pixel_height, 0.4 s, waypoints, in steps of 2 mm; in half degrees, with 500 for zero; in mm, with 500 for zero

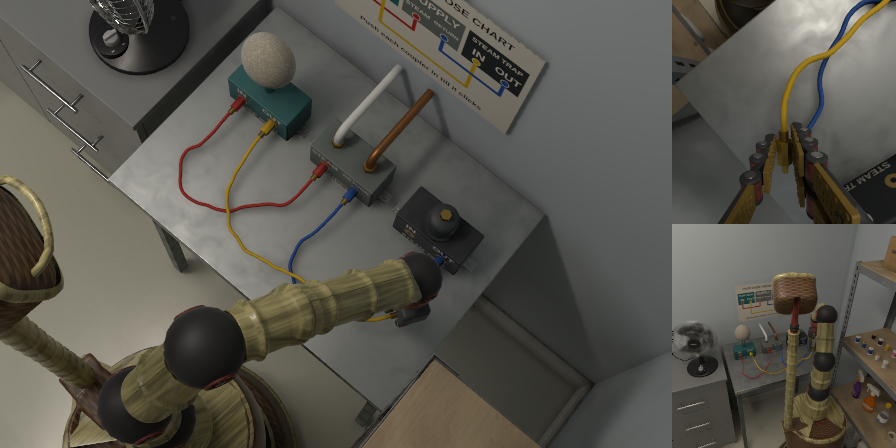R 201 1783 368, 0 100 0, -28 0 96, 17. Camera 2681, 4 96 29, 100 -5 0

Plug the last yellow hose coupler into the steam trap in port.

R391282461500464501483
